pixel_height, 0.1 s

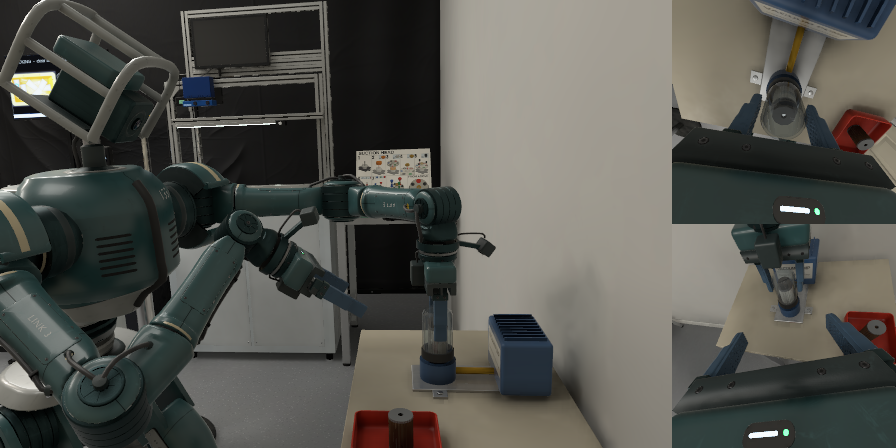R 8 289 829, 80 58 18, 22 0 -98, 110. L 160 356 852, 0 100 0, -7 0 -100, 60. Base. Camera 457, -1 20 98, 100 4 0

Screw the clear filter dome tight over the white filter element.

R348295168 L437324101500442500500
